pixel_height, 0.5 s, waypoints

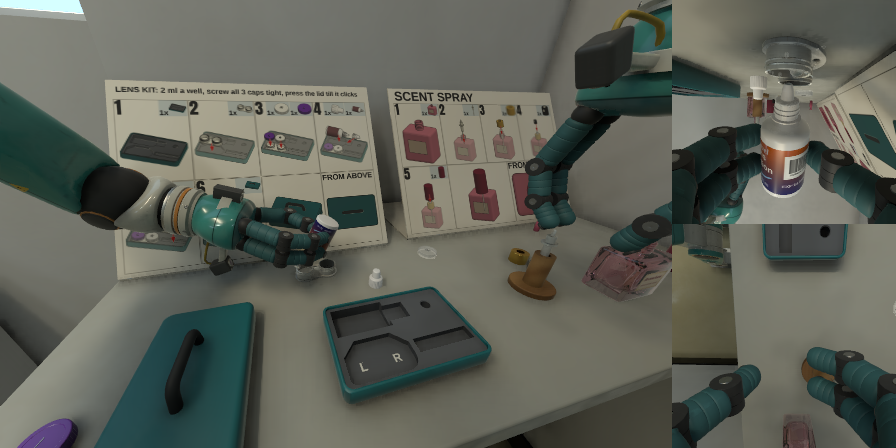R 228 86 181, 0 100 -1, -30 1 95, 32, tips 0 -25 145, 12 24 147, -12 24 147. L -28 151 272, 96 27 11, -11 0 99, 26, tips 0 22 145, 12 -21 146, -12 -21 146. Base. Head -14 26. Camera 216, 0 44 90, 100 0 0

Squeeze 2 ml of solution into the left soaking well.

R590221131500500500501t500499500i500500500m500500500 L315235066500500500485t500488495i500509498m500511496 E500499
